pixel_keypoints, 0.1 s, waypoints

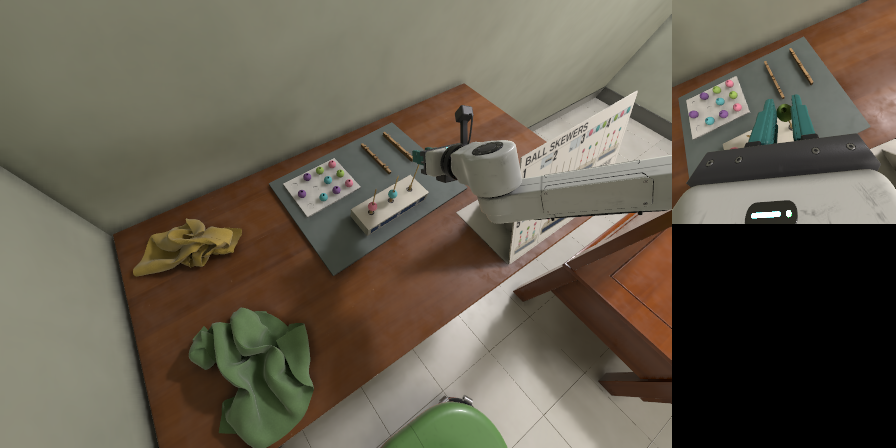R 212 -169 654, -22 -33 92, 96 -24 14, 23. Base. Head -30 60. Camera 667, 0 -50 -87

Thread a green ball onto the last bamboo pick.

R614406506578400506591395504 B500500500 E499498
